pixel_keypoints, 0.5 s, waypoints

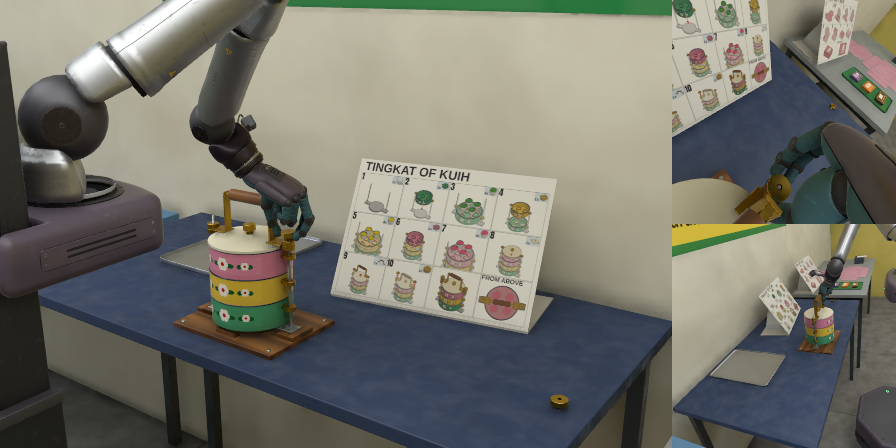R -86 12 1471, 5 89 45, 98 6 -21, 20, tips 15 28 124, 25 63 126, 6 64 125, -10 42 56, -22 42 51. Base. Camera 659, -1 -95 -30

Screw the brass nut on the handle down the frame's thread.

R453417500439509494466507505t500495500i500505500m500505500r500499501l500500500 B500500500
